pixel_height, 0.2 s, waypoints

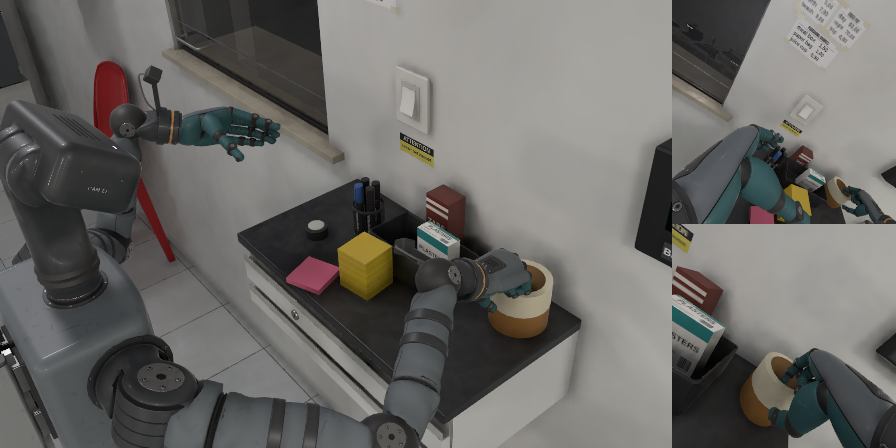R 220 783 884, 27 92 27, 74 -38 55, 24, tips 15 20 124, 16 74 125, 6 43 68, -10 41 60, -22 40 55. L -182 594 1107, 83 33 -44, -45 -5 -89, 96, tips 15 12 123, 21 -106 124, 4 -106 125, -13 -107 122, -28 -104 102. Camera 862, -4 58 82, 100 7 0

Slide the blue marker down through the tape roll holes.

R499278107500500499509t500494500i500505500m500500506r500499505l500500502 L255141268500500500500
